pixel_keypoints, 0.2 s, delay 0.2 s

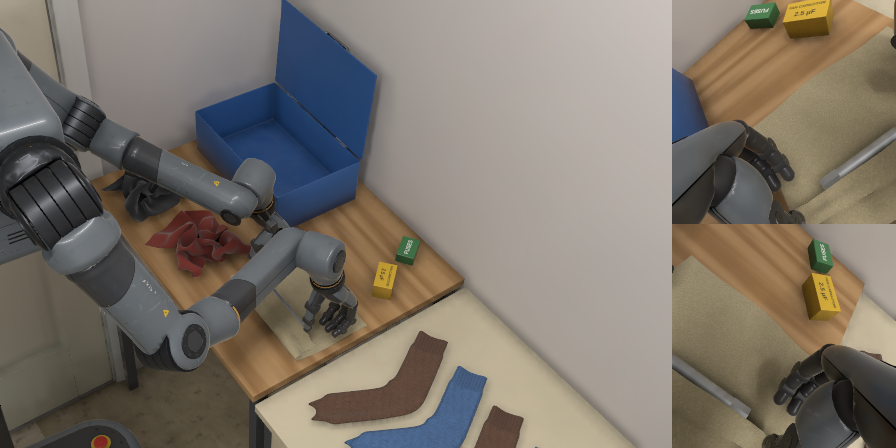R -35 196 1793, -39 80 45, 71 -5 70, 30, tips 17 24 124, 26 70 125, 6 70 125, -15 71 121. L -154 79 1901, -40 81 44, -70 4 -71, 30, tips 17 -24 124, 26 -70 125, 6 -70 124, -15 -71 121. Base. Camera 2242, 7 -71 -70

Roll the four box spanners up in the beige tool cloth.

R511564497479637498495633496t500500500i500500500m500500500r500500501 L452473497421545496442542499t500501500i500500500m500499500r500500500 B500500500
